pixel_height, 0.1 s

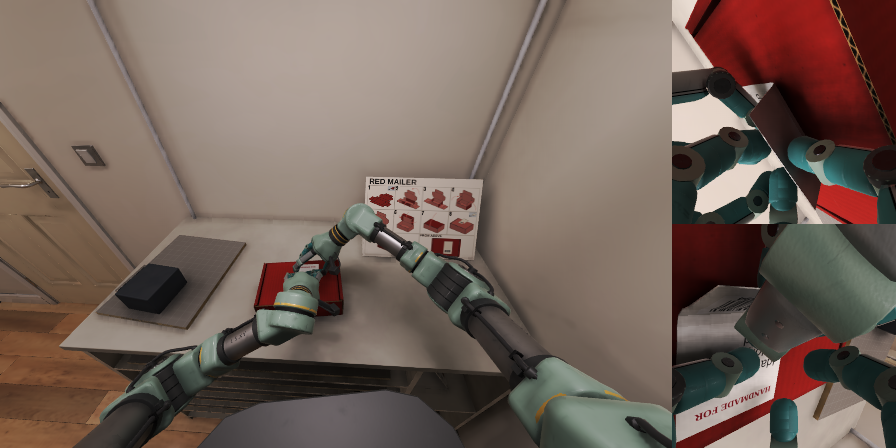R -104 529 462, -70 71 -9, -70 -65 29, 31, tips 0 -26 147, 20 11 146, -19 11 146. L -89 527 408, -6 62 79, 4 79 -61, 14, tips 0 12 144, 15 -9 147, -14 -9 147. Base. Camera 634, 0 61 79, 100 0 0

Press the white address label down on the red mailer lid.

R302270092500500499507t500490503i500500500m500500500 L304280105500500500504t500505502i500500500m500500500 B500500500
